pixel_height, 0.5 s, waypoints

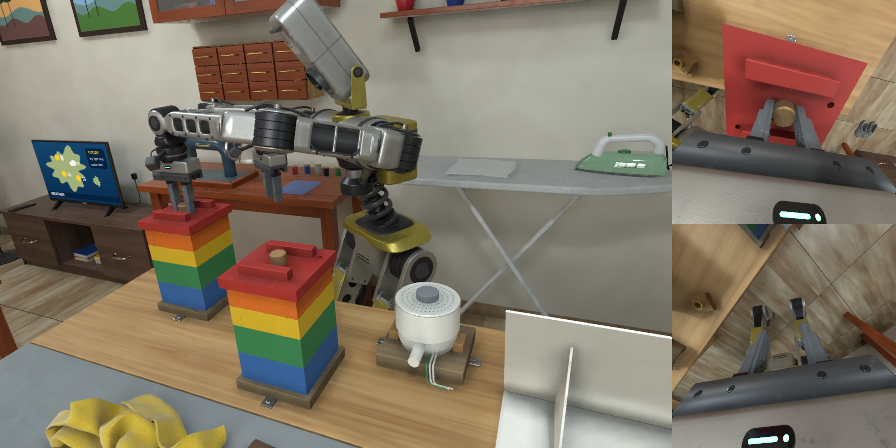R -195 375 1159, 0 100 0, -53 0 85, 44. L -393 347 1026, 0 100 0, -91 0 41, 28. Base. Camera 607, -3 38 93, 100 7 0

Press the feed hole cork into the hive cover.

R273194232 L183209255500500500526 B500500500
